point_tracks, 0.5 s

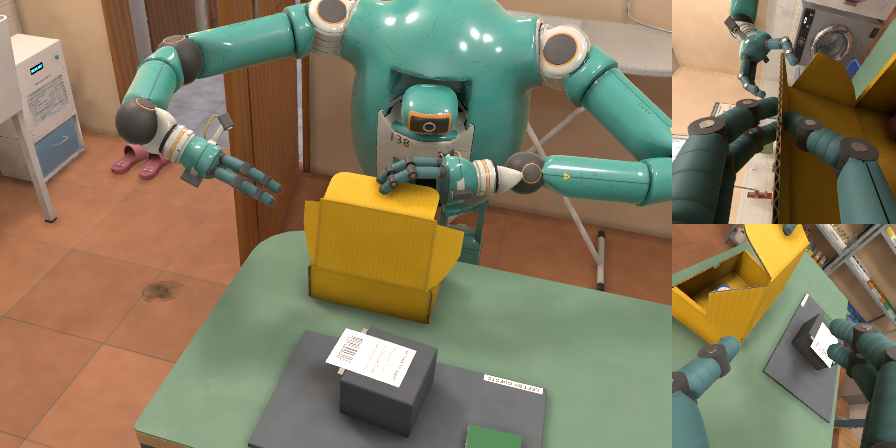R -112 -47 1118, 86 50 9, 14 -7 -99, 74, tips 0 -46 145, 12 45 147, -12 45 147. L 86 -60 1149, -99 11 -6, 4 72 70, 0, tips 0 6 144, 12 -9 146, -12 -6 146. Base. Camera 844, 1 -81 -59
0: (200.7, 156.7, 1.107)
1: (264.7, 197.1, 1.165)
2: (267.2, 190.7, 1.072)
3: (0.000, -0.046, 0.145)
4: (0.012, 0.045, 0.147)
5: (-0.012, 0.045, 0.147)
10: (457.2, 179.3, 1.156)
11: (386.4, 191.5, 1.156)
12: (386.5, 182.4, 1.142)
13: (0.000, 0.006, 0.144)
14: (0.012, -0.009, 0.146)
15: (-0.012, -0.006, 0.146)
base: (0.000, 0.000, 0.000)

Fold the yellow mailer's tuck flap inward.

0: (200.4, 156.8, 1.107)
1: (264.4, 197.3, 1.164)
2: (267.0, 190.8, 1.071)
3: (0.000, -0.047, 0.145)
10: (452.6, 210.2, 1.185)
11: (384.1, 208.8, 1.167)
12: (385.9, 197.3, 1.163)
13: (0.000, -0.012, 0.133)
14: (0.012, 0.012, 0.136)
15: (-0.012, 0.007, 0.139)
